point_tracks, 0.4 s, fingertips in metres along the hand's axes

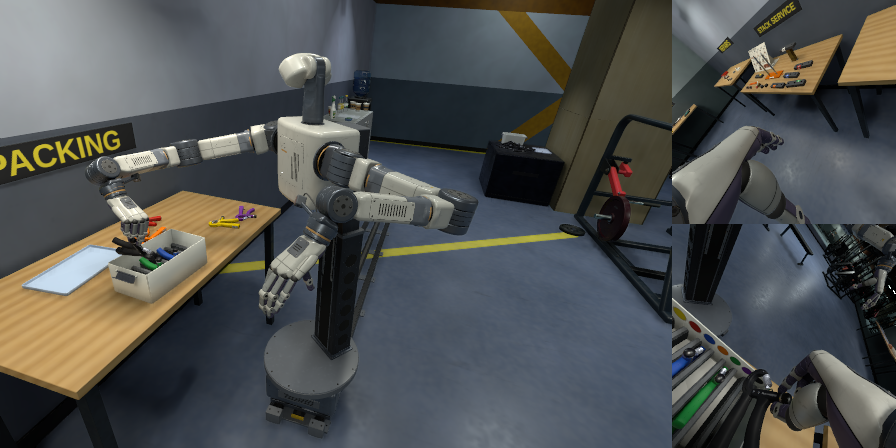R -621 51 1061, -20 93 31, 94 27 -22, 4, tips 16 32 125, 16 60 126, 7 44 69, -10 41 61, -22 40 56. L -101 152 732, -7 90 43, 76 -23 61, 96, tips 15 12 123, 21 -106 124, 4 -106 125, -13 -107 122, -28 -104 102. Base. Camera 767, 7 -90 -44
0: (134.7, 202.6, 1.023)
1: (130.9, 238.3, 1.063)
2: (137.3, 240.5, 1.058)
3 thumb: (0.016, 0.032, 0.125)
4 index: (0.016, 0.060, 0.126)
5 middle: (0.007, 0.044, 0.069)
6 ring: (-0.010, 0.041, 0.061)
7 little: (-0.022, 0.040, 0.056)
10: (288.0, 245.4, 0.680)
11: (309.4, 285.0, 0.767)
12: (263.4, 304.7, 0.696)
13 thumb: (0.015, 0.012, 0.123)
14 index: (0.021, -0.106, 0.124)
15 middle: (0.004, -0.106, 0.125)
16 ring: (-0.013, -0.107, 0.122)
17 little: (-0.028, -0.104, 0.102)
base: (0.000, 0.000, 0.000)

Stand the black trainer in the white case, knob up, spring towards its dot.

0: (124.5, 206.2, 0.991)
1: (131.1, 238.4, 1.060)
2: (136.5, 240.1, 1.056)
3 thumb: (0.015, 0.038, 0.124)
4 index: (0.016, 0.055, 0.125)
5 middle: (0.007, 0.044, 0.070)
6 ring: (-0.010, 0.041, 0.062)
7 little: (-0.021, 0.040, 0.057)
10: (288.1, 245.5, 0.680)
11: (309.4, 285.0, 0.767)
12: (263.5, 304.7, 0.696)
